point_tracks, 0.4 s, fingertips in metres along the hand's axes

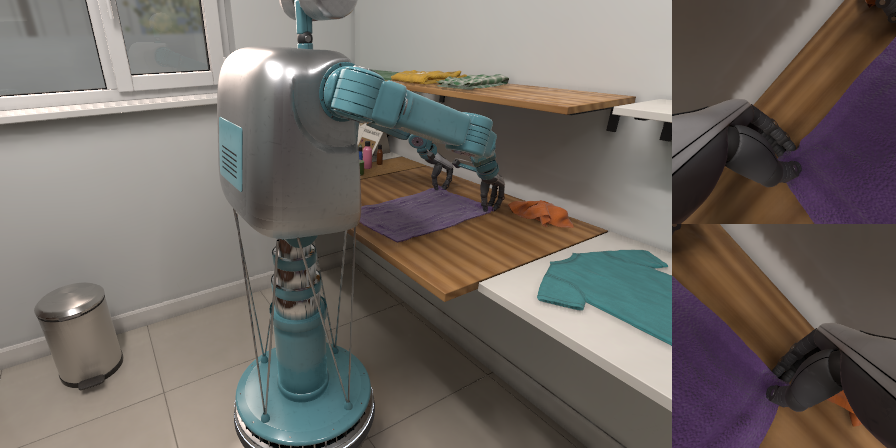R 503 -56 1387, -2 92 39, 82 -21 53, 14, tips 15 31 124, 21 58 125, 4 61 126. L 389 -136 1570, -2 92 39, -93 13 -35, 15, tips 15 -31 124, 21 -60 126, 4 -62 126. Base. Camera 1328, -2 -91 -41
0: (493.9, 170.5, 1.341)
1: (484.7, 206.9, 1.378)
2: (491.2, 205.0, 1.396)
3 thumb: (0.015, 0.031, 0.124)
4 index: (0.021, 0.058, 0.125)
5 middle: (0.004, 0.061, 0.126)
10: (443.4, 154.8, 1.522)
11: (435.4, 186.9, 1.564)
12: (443.3, 186.0, 1.576)
13 thumb: (0.015, -0.031, 0.124)
14 index: (0.021, -0.060, 0.126)
15 middle: (0.004, -0.062, 0.126)
base: (0.000, 0.000, 0.000)

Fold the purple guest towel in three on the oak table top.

0: (492.9, 171.3, 1.338)
1: (485.1, 207.3, 1.379)
2: (488.9, 206.2, 1.389)
3 thumb: (0.015, 0.038, 0.124)
4 index: (0.021, 0.049, 0.125)
5 middle: (0.004, 0.052, 0.125)
10: (441.7, 155.1, 1.521)
11: (435.6, 187.1, 1.565)
12: (440.1, 186.6, 1.572)
13 thumb: (0.015, -0.038, 0.124)
14 index: (0.021, -0.049, 0.125)
15 middle: (0.004, -0.055, 0.125)
